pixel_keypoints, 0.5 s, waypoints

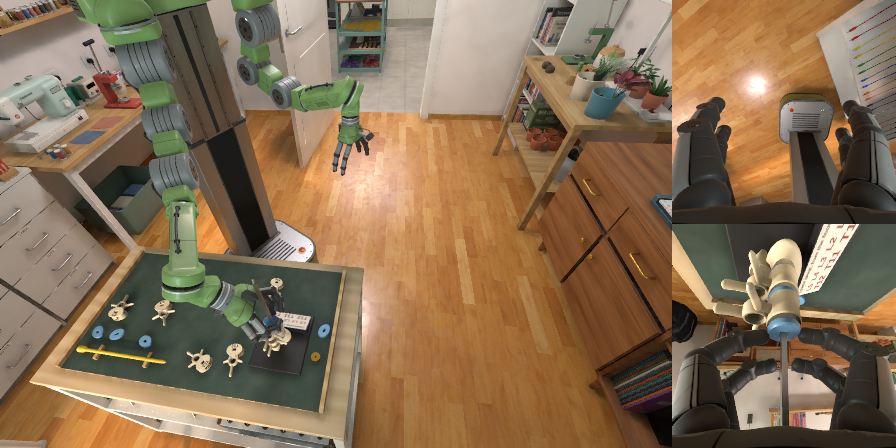R -143 240 765, 69 49 54, -2 -72 69, 28, tips 18 -22 131, 18 22 131, -18 16 129, -18 -16 129. L 57 -236 1125, 6 69 73, -63 59 -51, 126, tips 18 74 147, 18 -74 147, -18 -74 147, -18 74 147. Base. Camera 877, -6 -69 -72

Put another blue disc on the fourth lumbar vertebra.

R402616502442652505444629498t500500500m500500500r500500500 L514360500502418500526390500 B500500500
